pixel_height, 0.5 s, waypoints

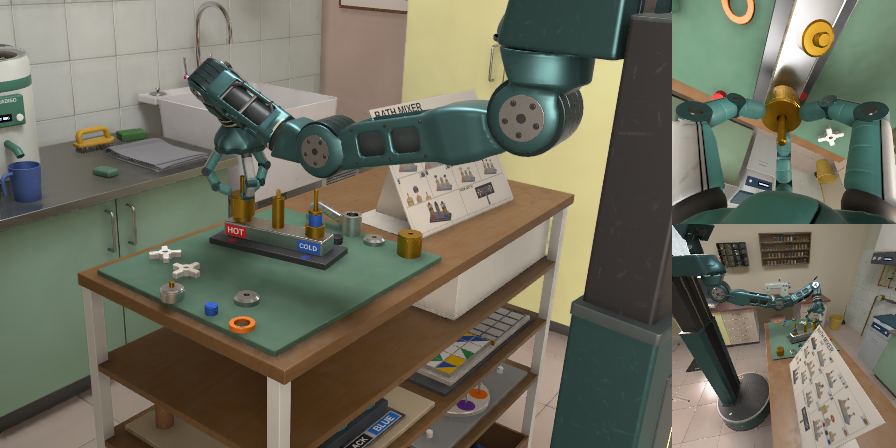R -168 463 1365, 0 100 1, -59 1 -80, 40, tips 0 -32 137, 24 14 135, -22 13 135. Base. Camera 568, 1 35 94, 100 -4 0

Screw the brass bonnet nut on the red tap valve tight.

R241197100499497500485t500523487i479485483m521483480 B500500500
